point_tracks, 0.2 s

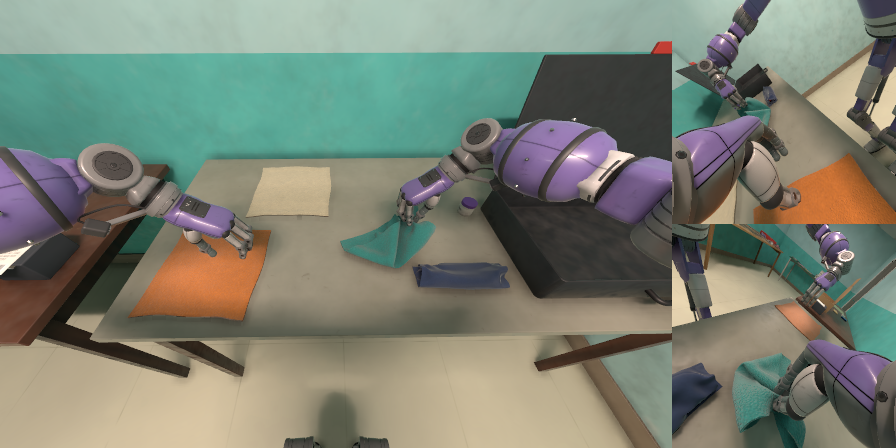R 190 -11 568, -2 64 77, -98 13 -14, 2, tips 15 33 125, 21 51 126, 8 50 126, -13 47 122. L -230 59 474, 2 66 76, -100 1 1, 50, tips 15 -15 124, 21 -79 125, 4 -79 125, -13 -80 122. Base. Head 0 49. Camera 519, 0 -66 -75
0: (425.5, 181.7, 0.475)
1: (413.9, 218.0, 0.569)
2: (405.7, 219.1, 0.566)
3: (0.015, 0.033, 0.125)
4: (0.021, 0.051, 0.126)
5: (0.008, 0.050, 0.126)
6: (-0.013, 0.047, 0.122)
10: (199.2, 211.7, 0.383)
11: (209.8, 251.1, 0.474)
12: (242.5, 250.9, 0.473)
13: (0.015, -0.015, 0.124)
14: (0.021, -0.079, 0.125)
15: (0.004, -0.079, 0.125)
16: (-0.013, -0.080, 0.122)
base: (0.000, 0.000, 0.000)
head: (0.001, 0.852)

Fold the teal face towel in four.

0: (426.1, 169.9, 0.452)
1: (414.3, 210.8, 0.544)
2: (406.5, 211.7, 0.542)
3: (0.019, 0.064, 0.112)
4: (0.019, 0.033, 0.118)
5: (0.005, 0.039, 0.120)
13: (0.015, -0.014, 0.124)
